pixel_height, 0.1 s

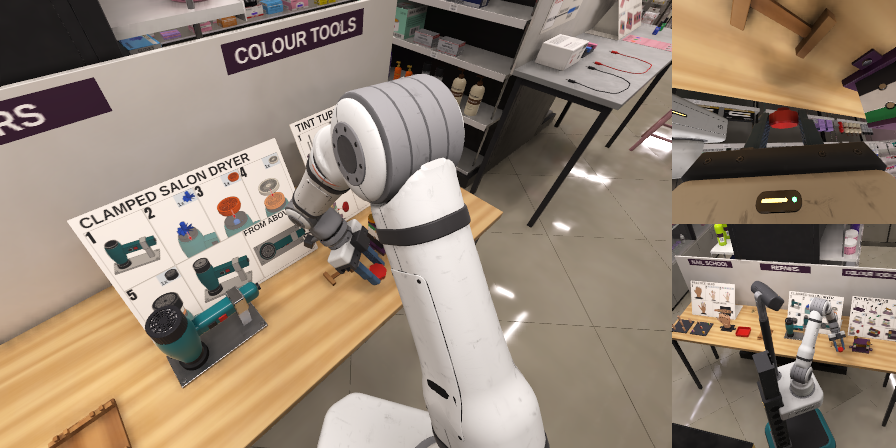R 92 608 411, 68 71 -21, 29 1 96, 40. Base. Camera 669, 0 74 68, 100 0 0

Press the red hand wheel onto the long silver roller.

R384256101487505511488 B500500500
